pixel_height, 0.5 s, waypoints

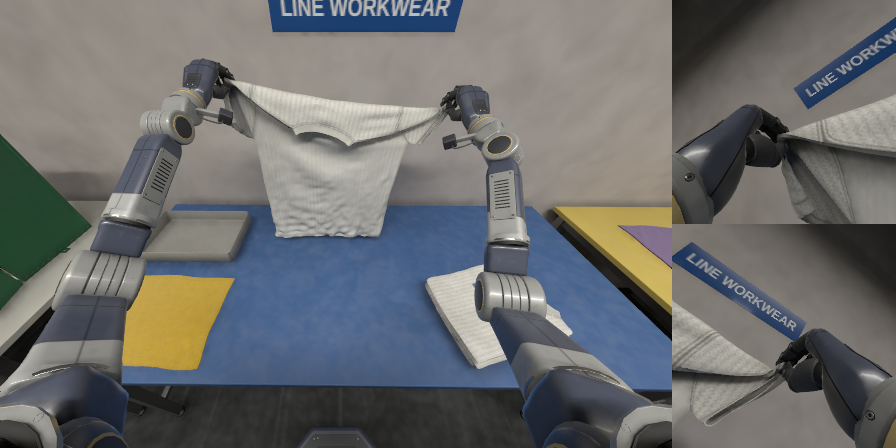R 310 183 687, -13 38 92, -5 -93 37, 0, tips 11 53 118, 21 58 126, 3 61 126, -12 53 122, -28 54 109. L -286 131 689, 13 37 92, -5 93 -37, 0, tips 17 -53 119, 23 -62 127, 4 -56 125, -13 -50 122, -27 -53 109. Base. Head 0 42. Camera 728, 0 67 74, 100 0 0

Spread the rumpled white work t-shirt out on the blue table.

R445112536500500500500t510526482i499475488m502487494r500500500l500500500 L227091587t503474482i496530486m500510495r500500500l500500500 B500500500
